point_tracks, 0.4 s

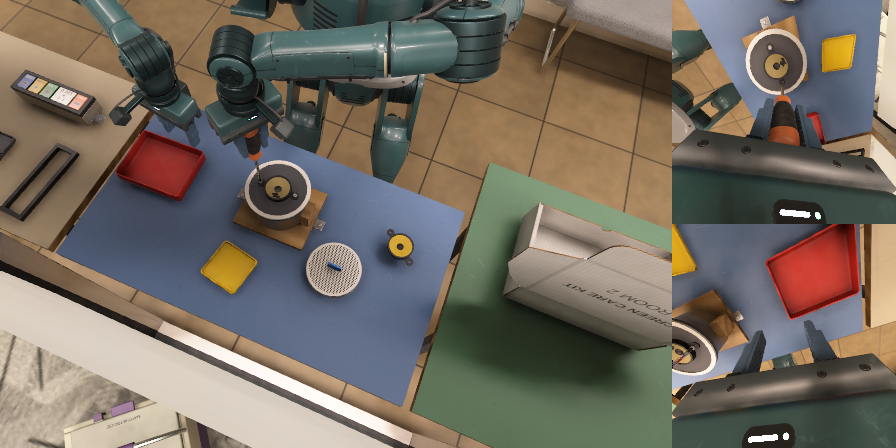R -315 -187 866, -6 38 92, -85 -50 15, 54. L -147 -140 751, -6 38 92, -82 51 -27, 29. Base. Camera 903, 5 -38 -92
0: (161.9, 92.8, 0.755)
1: (195.3, 140.1, 0.861)
2: (166.2, 123.2, 0.872)
10: (242.4, 99.9, 0.640)
11: (239.9, 150.6, 0.744)
12: (263.9, 137.8, 0.757)
base: (0.000, 0.000, 0.000)

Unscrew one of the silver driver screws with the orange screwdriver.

0: (161.8, 93.2, 0.755)
1: (195.3, 140.4, 0.861)
2: (166.2, 123.5, 0.872)
10: (244.3, 101.0, 0.645)
11: (252.2, 149.2, 0.752)
12: (256.3, 140.2, 0.759)
